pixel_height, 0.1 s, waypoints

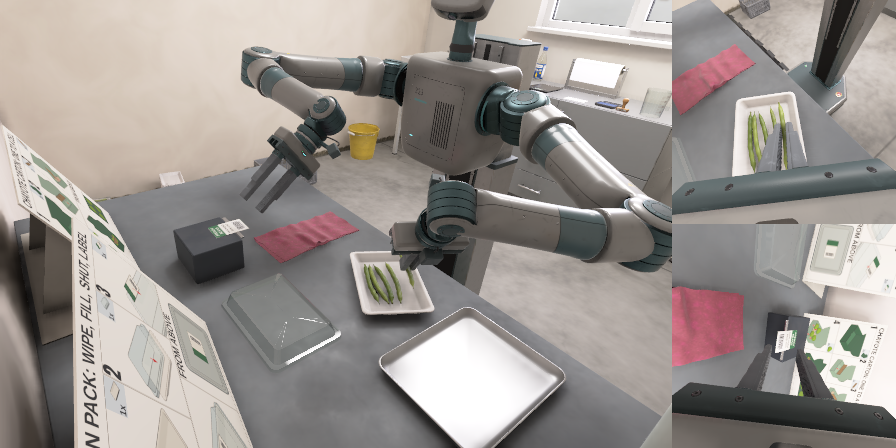R -165 443 836, -62 64 -46, -52 -77 -38, 45. L 173 507 703, -6 82 57, 99 0 10, 8. Base. Camera 567, 2 51 86, 100 -4 0

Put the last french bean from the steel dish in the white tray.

R253199124 L406270040500500500498 B500500500
